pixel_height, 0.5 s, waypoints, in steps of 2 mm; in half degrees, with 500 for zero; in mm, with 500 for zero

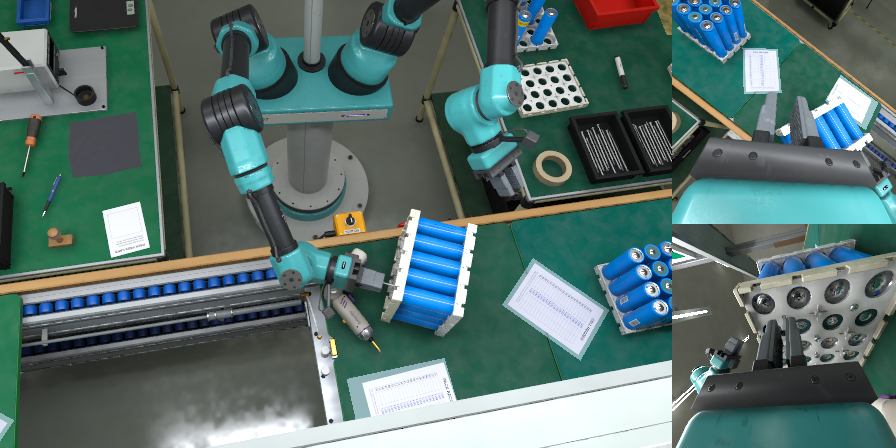R 182 1268 434, 97 -1 -25, 0 100 -1, 8. L 437 1041 575, 54 55 -63, -75 -1 -66, 20. Camera 2257, 6 91 42, 100 -7 0

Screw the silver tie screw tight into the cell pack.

R382282493500500497492 L509186608
